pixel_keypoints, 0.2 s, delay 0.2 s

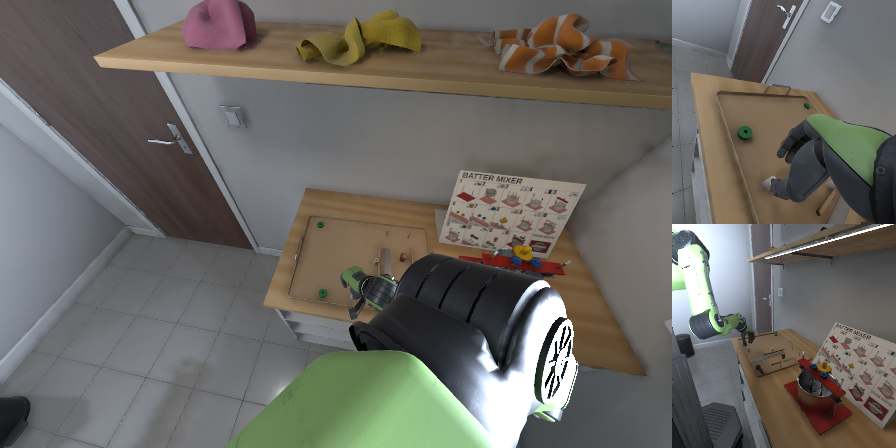R 50 220 748, 0 61 80, -48 -70 53, 31, tips 15 24 124, 24 70 125, 6 70 125, -10 40 66. Base. Head -41 53. Camera 800, 0 -61 -80

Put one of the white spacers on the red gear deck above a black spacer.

R517575505520609501510586508t500500500i500499500m500501500r500500500 B500500499 E500500
